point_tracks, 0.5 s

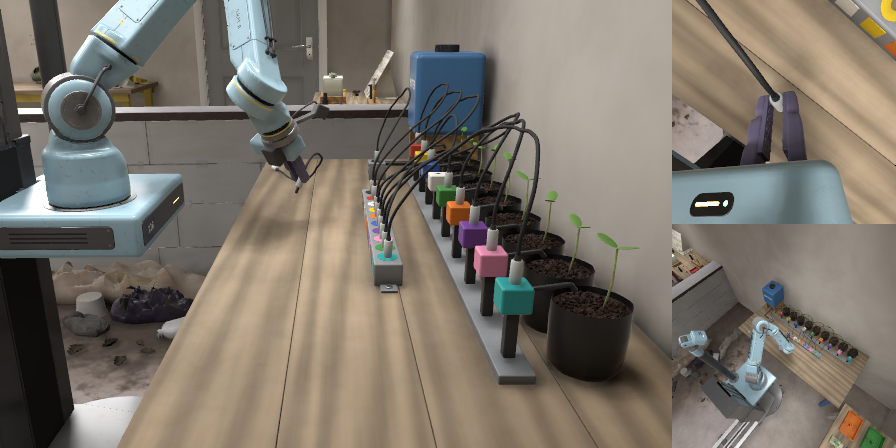R -65 -92 1119, 35 69 63, 74 21 -64, 11. Base. Camera 359, -1 -95 -31
0: (274.1, 123.3, 1.043)
1: (294.8, 173.0, 1.129)
2: (306.4, 175.5, 1.109)
base: (0.000, 0.000, 0.000)

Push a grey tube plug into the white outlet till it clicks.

0: (278.6, 130.3, 1.059)
1: (325.0, 167.1, 1.125)
2: (329.1, 169.3, 1.107)
